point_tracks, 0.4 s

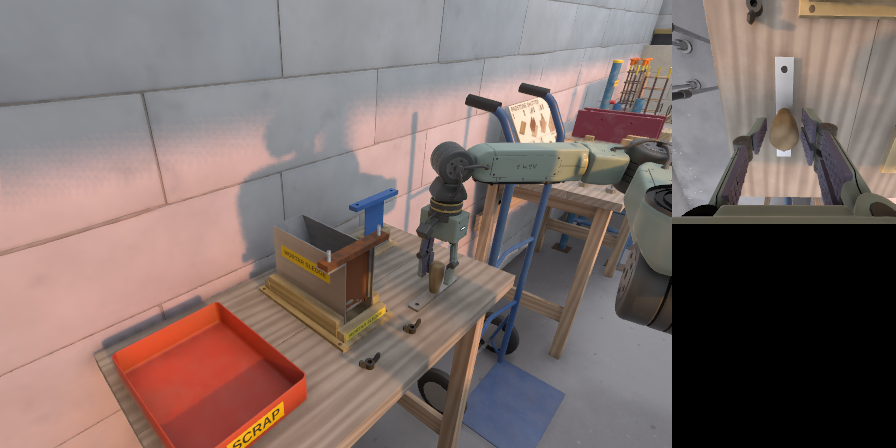R 221 103 836, 0 89 45, -71 -31 63, 44. Base. Camera 527, 0 -89 -45
0: (442.8, 221.0, 0.782)
1: (449.1, 276.1, 0.816)
2: (423.5, 264.6, 0.856)
base: (0.000, 0.000, 0.000)

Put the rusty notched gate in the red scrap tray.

0: (445.5, 192.7, 0.753)
1: (451.4, 250.9, 0.787)
2: (426.0, 240.7, 0.826)
